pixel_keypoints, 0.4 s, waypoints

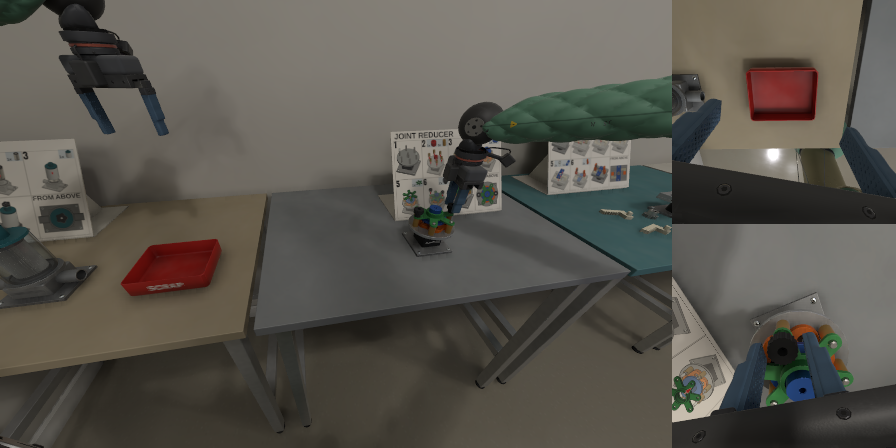R 325 -54 623, 1 81 58, 0 58 -81, 35. L -420 -199 466, -1 81 58, 100 5 -6, 110. Base. Camera 451, 0 -81 -58

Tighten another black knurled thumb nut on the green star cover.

R630407500606463495624476508 L264248500328357499270355501 B500500500
